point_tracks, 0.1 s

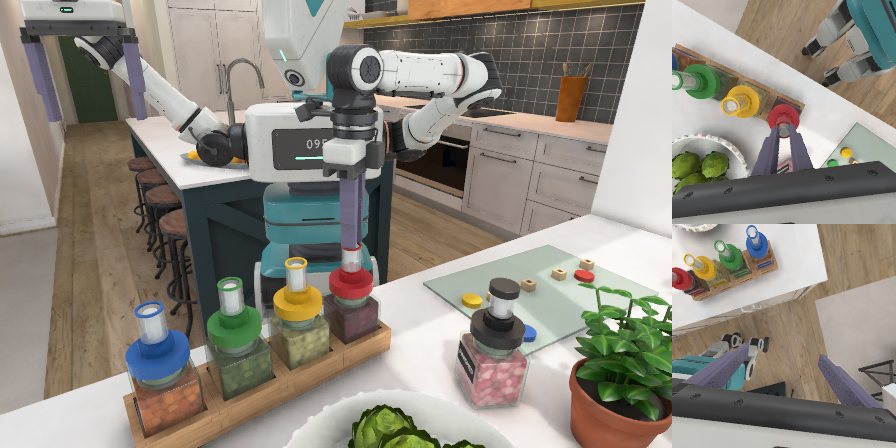R -400 -187 677, 0 92 39, -99 4 -9, 128. L 26 22 661, 0 92 39, 37 -37 85, 17. Base. Camera 500, 0 -92 -39
0: (78.9, 33.2, 0.630)
1: (142.6, 111.3, 0.684)
2: (50.2, 112.8, 0.670)
10: (352.2, 164.9, 0.614)
11: (354.7, 231.8, 0.677)
12: (347.1, 240.8, 0.645)
base: (0.000, 0.000, 0.000)

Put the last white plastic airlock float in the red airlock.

0: (79.0, 33.2, 0.630)
1: (142.6, 111.3, 0.684)
2: (50.3, 112.8, 0.670)
10: (352.2, 166.3, 0.615)
11: (355.7, 231.8, 0.682)
12: (345.9, 243.5, 0.641)
